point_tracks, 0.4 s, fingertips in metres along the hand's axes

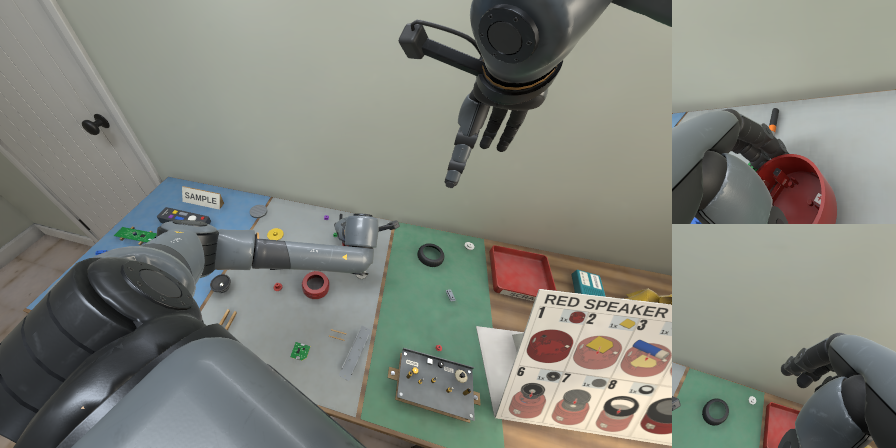R 187 -97 396, 0 67 74, 57 -61 55, 96, tips 17 -13 122, 29 106 123, 6 107 125, -18 107 121. L 55 57 846, 13 62 78, 41 68 -61, 69, tips 17 -1 124, 27 -87 125, 6 -87 124, -14 -43 57. Base. Camera 1515, 0 -67 -74
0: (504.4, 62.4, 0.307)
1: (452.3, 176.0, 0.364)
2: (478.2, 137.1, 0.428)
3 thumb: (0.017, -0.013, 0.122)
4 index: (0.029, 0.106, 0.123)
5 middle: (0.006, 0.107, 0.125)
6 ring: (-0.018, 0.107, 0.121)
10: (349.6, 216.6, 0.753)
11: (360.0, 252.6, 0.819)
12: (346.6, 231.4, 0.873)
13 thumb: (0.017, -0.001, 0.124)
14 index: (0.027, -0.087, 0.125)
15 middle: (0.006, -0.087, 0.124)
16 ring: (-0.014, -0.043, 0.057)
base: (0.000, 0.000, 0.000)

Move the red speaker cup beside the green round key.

0: (504.6, 62.5, 0.307)
1: (452.4, 176.2, 0.364)
2: (478.3, 137.2, 0.428)
5 middle: (0.006, 0.092, 0.125)
6 ring: (-0.017, 0.099, 0.122)
10: (349.7, 217.2, 0.755)
11: (358.9, 251.2, 0.825)
12: (347.7, 233.5, 0.871)
13 thumb: (0.017, -0.013, 0.125)
14 index: (0.027, -0.080, 0.125)
15 middle: (0.006, -0.080, 0.123)
16 ring: (-0.013, -0.043, 0.057)
